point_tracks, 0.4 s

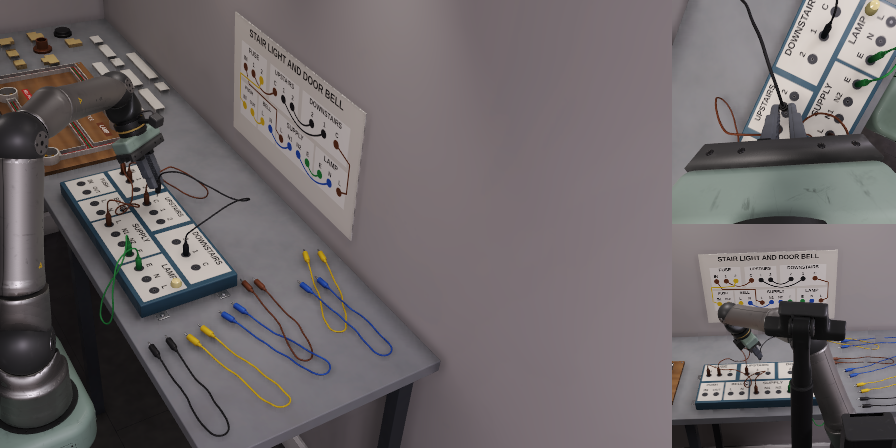R -409 -97 1835, 29 86 41, -44 50 -74, 12. Base. Camera 1168, 9 -80 -59
0: (133.0, 132.0, 1.786)
1: (158.1, 177.0, 1.847)
2: (149.6, 183.5, 1.824)
base: (0.000, 0.000, 0.000)

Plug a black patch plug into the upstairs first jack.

0: (120.4, 148.3, 1.813)
1: (150.4, 190.4, 1.869)
2: (146.2, 194.9, 1.854)
